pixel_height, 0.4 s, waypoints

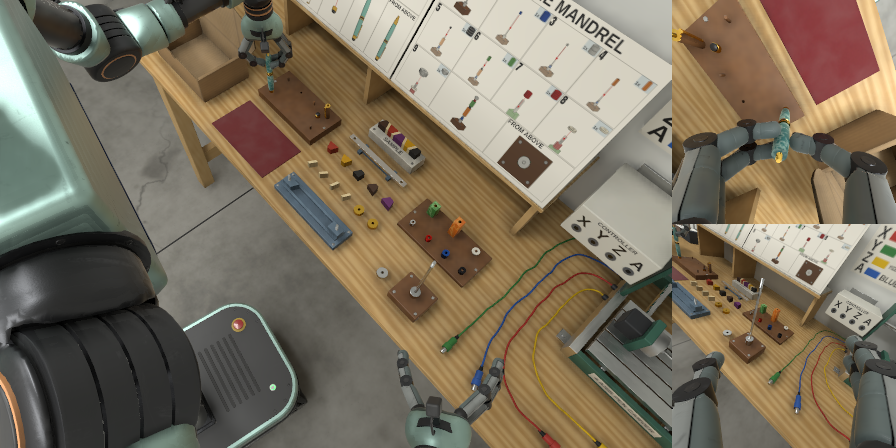R 209 732 116, 34 36 87, 90 -39 -19, 126, tips 0 -75 146, 12 74 147, -12 74 147. L -129 814 823, 4 100 -1, -99 4 -12, 8, tips 0 14 129, 12 -11 130, -12 -12 131. Base. Camera 927, 4 90 44, 100 -4 0

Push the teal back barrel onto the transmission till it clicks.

R448364194500500500500 L267062120500483501501t500500500i500499500m500499500 B500500500
